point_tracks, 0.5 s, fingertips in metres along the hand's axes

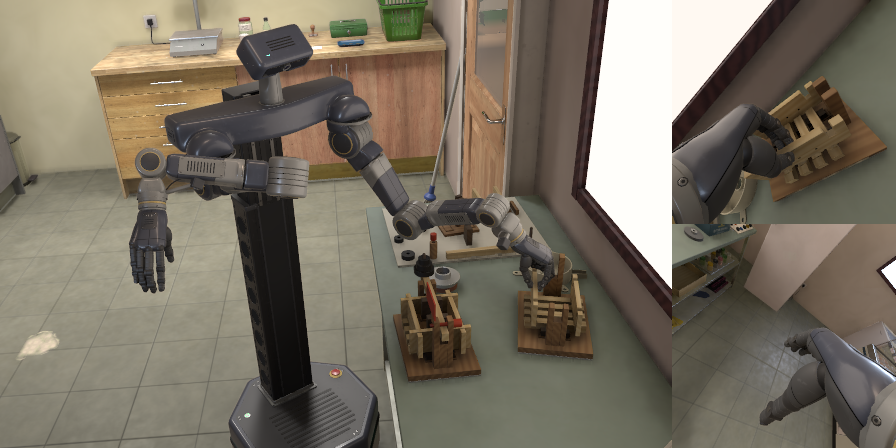R -378 105 1452, 7 88 47, 0 47 -88, 96, tips 15 -12 123, 21 106 124, 4 106 125, -13 107 122, -28 104 102. L 524 158 1730, 9 88 47, -97 -3 24, 6, tips 14 -36 124, 23 -57 126, 6 -57 125, -10 -39 58, -22 -42 51. Base. Camera 1908, -7 -88 -48
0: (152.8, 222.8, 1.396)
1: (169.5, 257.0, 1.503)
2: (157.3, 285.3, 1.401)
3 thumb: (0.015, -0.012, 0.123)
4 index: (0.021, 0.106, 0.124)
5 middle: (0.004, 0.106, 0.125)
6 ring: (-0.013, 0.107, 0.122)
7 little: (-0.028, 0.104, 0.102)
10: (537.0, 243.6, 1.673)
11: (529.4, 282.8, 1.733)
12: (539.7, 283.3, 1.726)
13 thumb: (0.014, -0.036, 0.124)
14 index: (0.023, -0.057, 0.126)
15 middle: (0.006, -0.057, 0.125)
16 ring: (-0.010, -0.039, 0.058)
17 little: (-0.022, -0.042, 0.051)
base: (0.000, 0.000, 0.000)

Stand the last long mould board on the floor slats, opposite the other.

0: (152.7, 222.8, 1.396)
1: (169.4, 257.0, 1.503)
2: (157.3, 285.3, 1.401)
10: (536.3, 248.8, 1.681)
11: (530.4, 287.9, 1.739)
12: (538.3, 288.2, 1.734)
13 thumb: (0.016, -0.057, 0.116)
14 index: (0.021, -0.046, 0.121)
15 middle: (0.006, -0.047, 0.121)
17 little: (-0.021, -0.042, 0.051)
